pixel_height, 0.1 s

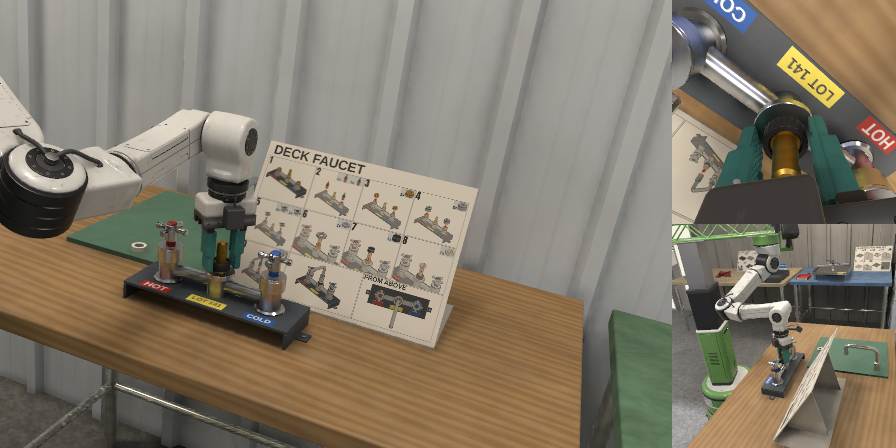R -131 507 1079, 0 100 0, -86 0 -51, 40. Base. Camera 606, 5 35 93, 99 -14 0

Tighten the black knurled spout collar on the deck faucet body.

R220260100500447500500 B500500500
